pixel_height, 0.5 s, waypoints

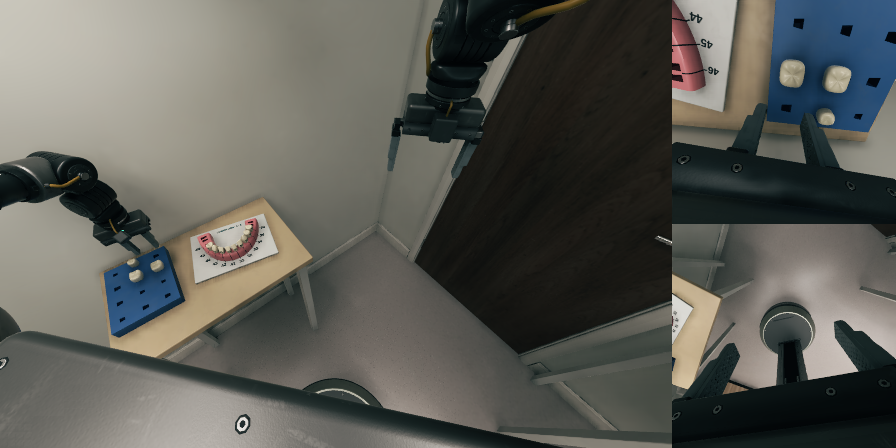R 166 278 371, 0 100 0, 98 0 -18, 110. L -579 600 406, 1 100 1, -86 1 -51, 40. Base. Camera 700, 0 77 64, 100 0 0

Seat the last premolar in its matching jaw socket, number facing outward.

R423166422 L123255087500489500500 B500500500
